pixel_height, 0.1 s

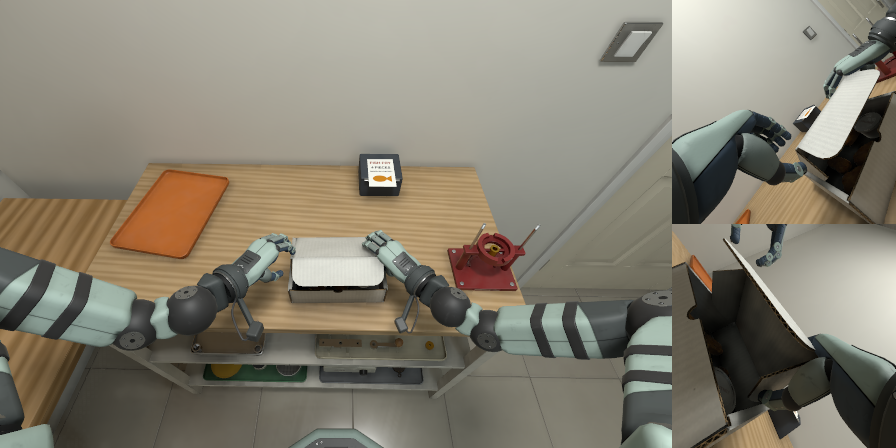R 86 599 388, -32 70 64, -55 -69 48, 47, tips 13 9 104, 18 69 106, 4 69 105, -11 70 102. L -101 538 330, 34 84 43, -41 54 -73, 36, tips 12 -15 104, 17 -63 106, 3 -63 105, -10 -62 103. Base. Head 0 52. Camera 702, 0 78 62, 100 0 0

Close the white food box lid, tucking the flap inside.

R373253102500500500498t502501500i500500500m500500500r500500500 L305263168495498499499t501500500i500500500m500500500r500498500 B500500500
